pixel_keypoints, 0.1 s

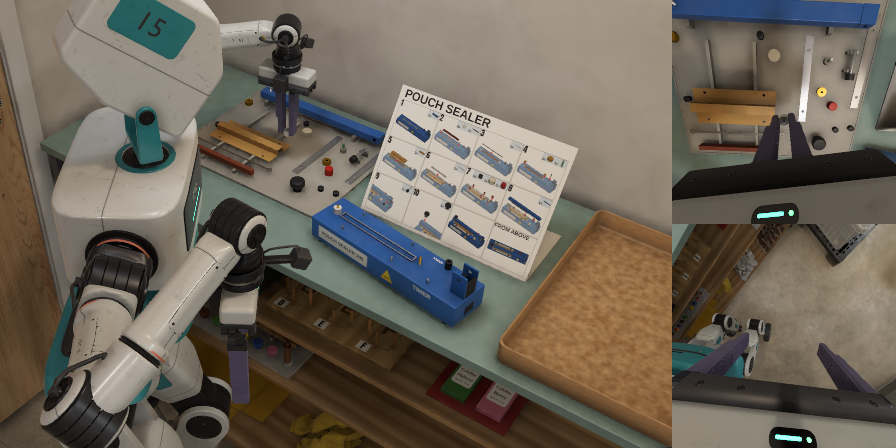R -137 203 1303, -3 77 63, 0 63 -78, 128. L -118 -232 2098, -3 77 64, 91 28 -29, 17. Base. Camera 1250, 3 -77 -63

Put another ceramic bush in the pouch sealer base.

L463305482468373482457367482 B500500500
